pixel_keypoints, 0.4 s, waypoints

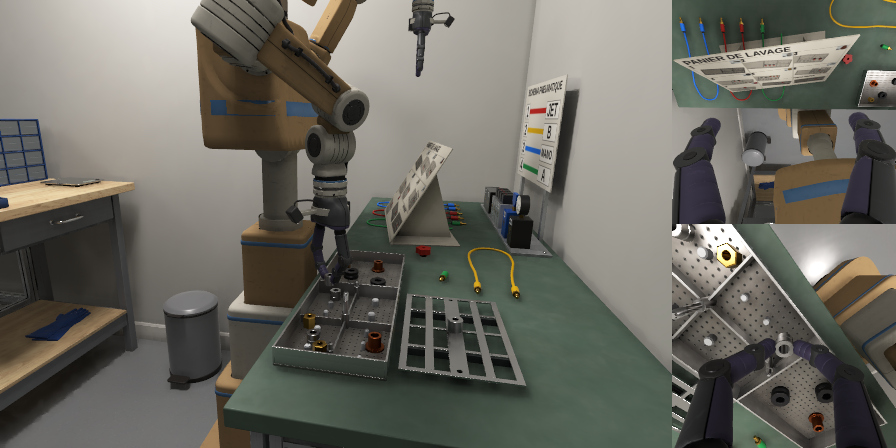R -11 92 752, -1 97 25, -59 -21 78, 14, tips 0 -15 146, 0 15 146. L 239 -445 1171, -1 97 25, -16 25 -96, 126, tips 0 75 146, 0 -74 147. Base. Camera 1218, 1 -97 -25

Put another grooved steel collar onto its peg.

R491485454495584466487581446t500507497i500489496 L584200500582264500581272500 B500500500
